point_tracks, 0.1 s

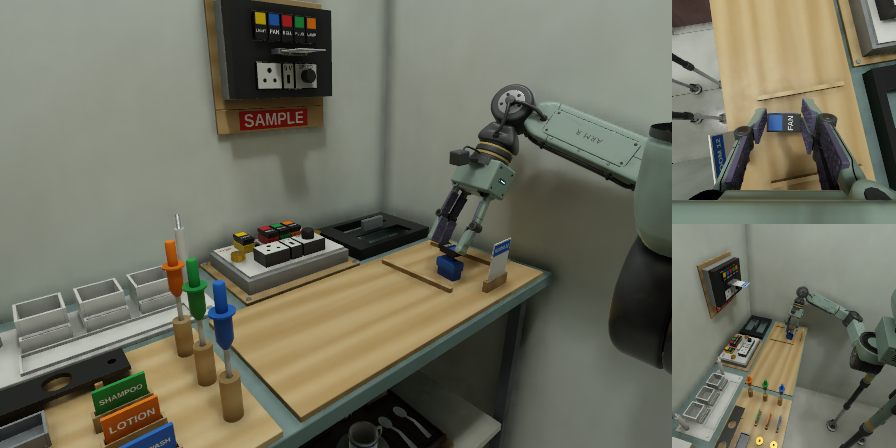R 205 26 720, -42 90 7, -48 -29 83, 44. Base. Camera 343, -1 -95 -32
0: (481.2, 175.9, 0.712)
1: (464.3, 243.8, 0.694)
2: (438.5, 232.3, 0.747)
base: (0.000, 0.000, 0.000)

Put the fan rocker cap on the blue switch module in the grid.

0: (479.7, 179.0, 0.713)
1: (460.7, 245.7, 0.699)
2: (439.1, 236.0, 0.744)
